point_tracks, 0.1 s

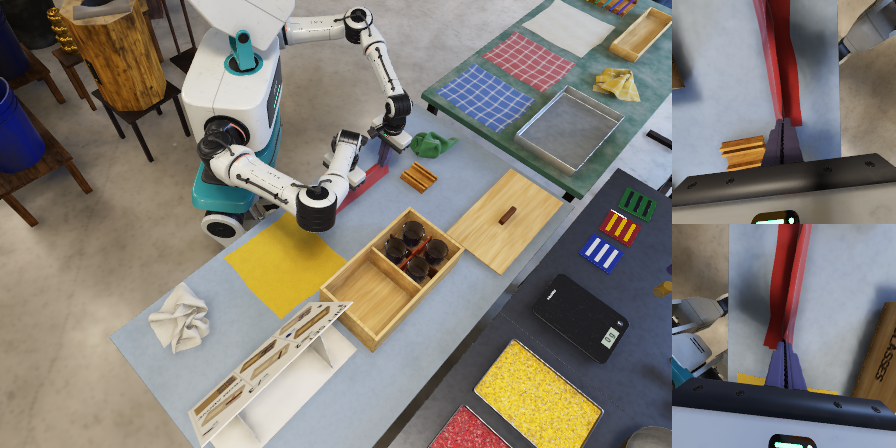R 12 -89 1410, -8 50 86, 70 64 -30, 2. L 157 -210 1495, -9 50 86, -70 -65 30, 2. Base. Camera 1211, 4 -54 -84
0: (342.5, 172.5, 1.306)
1: (336.3, 192.8, 1.413)
2: (341.2, 197.2, 1.406)
10: (388.4, 137.2, 1.391)
11: (379.1, 158.8, 1.498)
12: (383.9, 162.8, 1.491)
base: (0.000, 0.000, 0.000)

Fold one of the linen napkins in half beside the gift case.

0: (345.4, 177.7, 1.311)
1: (339.2, 197.7, 1.418)
2: (343.7, 201.6, 1.412)
10: (391.0, 141.9, 1.396)
11: (381.5, 162.9, 1.504)
12: (386.3, 167.0, 1.497)
